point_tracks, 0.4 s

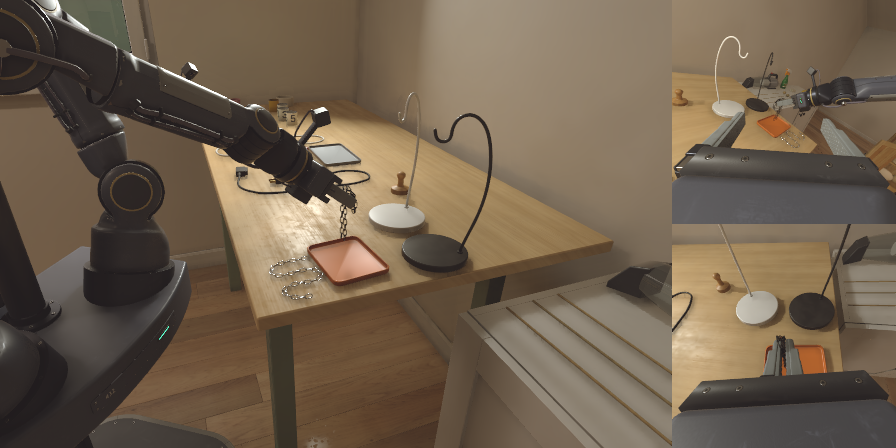R 19 -44 779, 66 40 64, 50 40 -77, 5. L -221 -208 888, 84 32 -44, -50 12 -86, 110. Camera 441, 1 -89 -46
0: (298.5, 167.1, 0.702)
1: (342.0, 196.3, 0.789)
2: (349.3, 201.3, 0.769)
10: (188.2, 110.7, 0.941)
11: (204.4, 119.7, 0.832)
12: (249.1, 125.0, 0.944)

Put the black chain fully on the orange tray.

0: (298.2, 171.2, 0.703)
1: (342.2, 200.8, 0.787)
2: (347.9, 204.9, 0.772)
10: (188.2, 110.8, 0.941)
11: (204.4, 119.8, 0.832)
12: (249.1, 125.0, 0.944)
